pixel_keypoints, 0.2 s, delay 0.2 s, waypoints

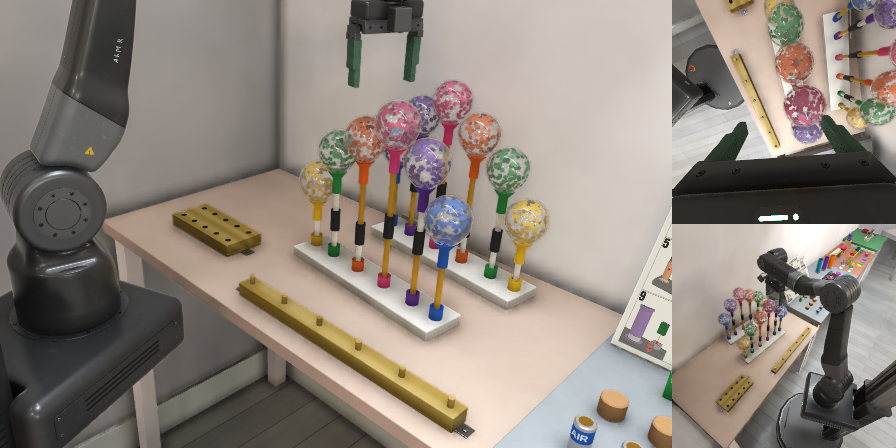R 76 -243 1037, -4 90 44, 86 -19 48, 100. Base. Camera 661, 4 -90 -43

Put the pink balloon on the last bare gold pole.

R546155492509274491569267492 B500501500
